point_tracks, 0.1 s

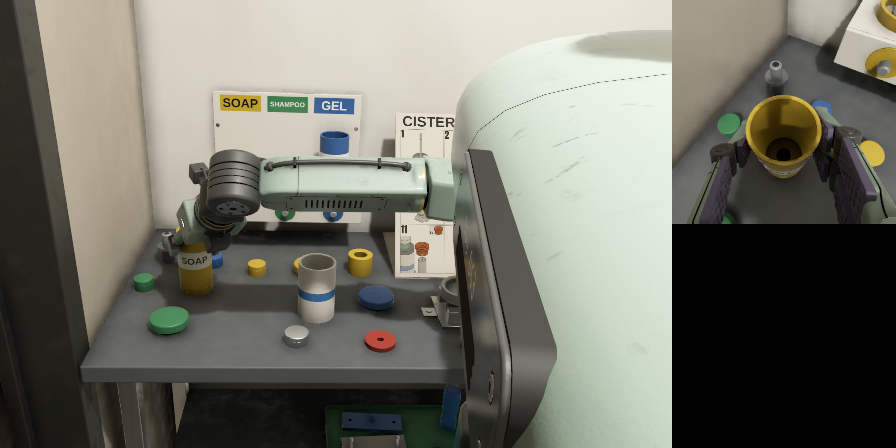R -232 32 965, -42 34 84, 85 -18 49, 52. Camera 518, 4 -91 -41
0: (210.4, 217.1, 0.863)
1: (171.2, 247.2, 0.947)
2: (214.0, 238.5, 0.982)

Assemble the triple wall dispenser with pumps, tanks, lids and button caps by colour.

0: (210.3, 213.6, 0.860)
1: (174.4, 243.5, 0.946)
2: (210.6, 236.2, 0.976)
